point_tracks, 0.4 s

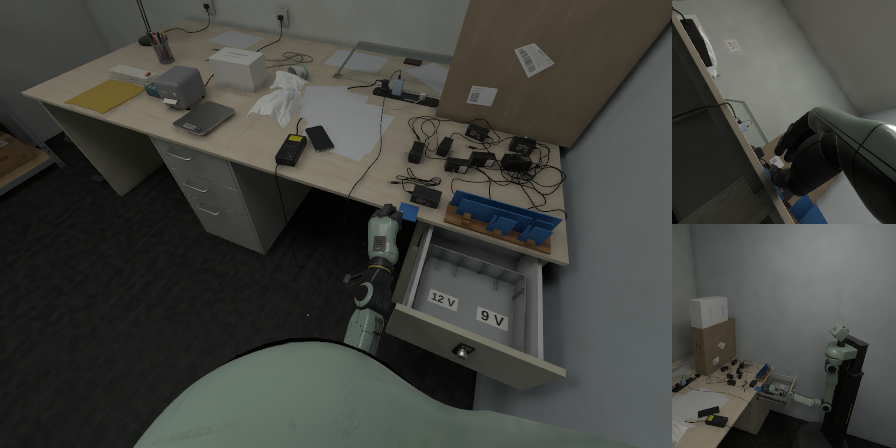R 165 -8 843, 49 -32 81, -17 -95 -27, 21, tips 19 36 149, 31 76 150, 8 76 150, -13 49 80. Base. Head -18 52. Camera 858, 0 -62 -79
0: (374.8, 234.5, 0.746)
1: (390.7, 226.7, 0.848)
2: (389.1, 213.9, 0.837)
3: (0.019, 0.036, 0.149)
4: (0.031, 0.076, 0.150)
5: (0.008, 0.076, 0.150)
6: (-0.013, 0.049, 0.080)
base: (0.000, 0.000, 0.000)
head: (-0.314, 0.904)

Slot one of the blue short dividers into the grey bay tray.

0: (368.1, 239.5, 0.774)
1: (388.5, 227.9, 0.866)
2: (389.3, 216.2, 0.846)
3: (0.019, 0.036, 0.148)
4: (0.031, 0.075, 0.150)
